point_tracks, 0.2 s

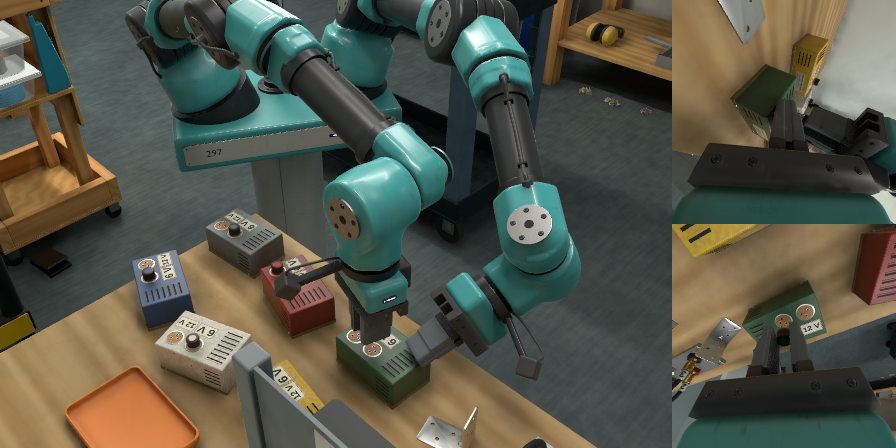R 43 127 873, 4 79 61, -42 -54 73, 17. L 108 159 881, -81 59 7, -48 -58 -66, 0. Camera 1534, -4 -79 -61
0: (368.9, 251.4, 0.800)
1: (376.3, 333.8, 0.860)
2: (363.0, 314.8, 0.887)
10: (497.6, 293.1, 0.872)
11: (416.7, 344.4, 0.874)
12: (423.0, 351.7, 0.887)

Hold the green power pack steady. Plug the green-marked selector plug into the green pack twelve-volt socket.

0: (369.7, 250.8, 0.798)
1: (373.9, 329.0, 0.864)
2: (366.5, 318.4, 0.879)
10: (493.7, 301.4, 0.882)
11: (414.6, 353.3, 0.886)
12: (421.2, 360.1, 0.899)
